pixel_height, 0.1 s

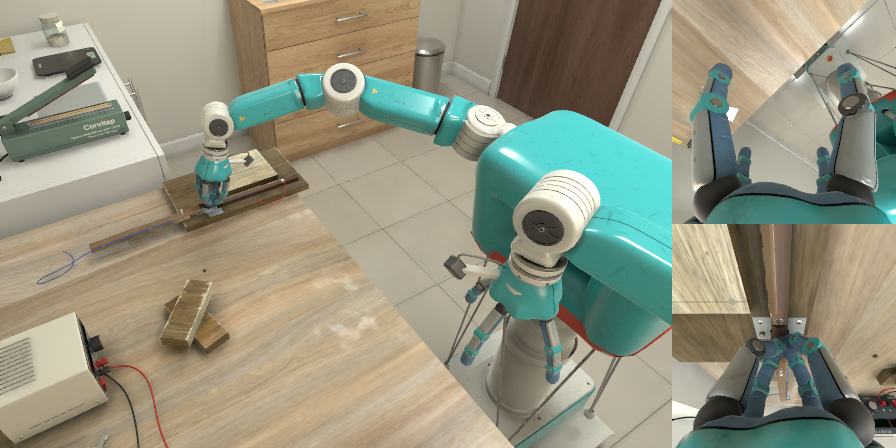R -317 752 921, -22 97 -14, -23 -19 -96, 0, tips 0 -3 122, 6 0 123, 0 5 123, -6 0 123. L 226 543 381, 0 100 -1, -51 0 86, 126, tips 0 73 123, 73 0 123, 0 -73 123, -73 0 123. Camera 797, -1 67 74, 100 1 0

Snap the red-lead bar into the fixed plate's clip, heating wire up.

R210200042501500499500t500526478i462500463m500464463r537500464 L506332255500500500500
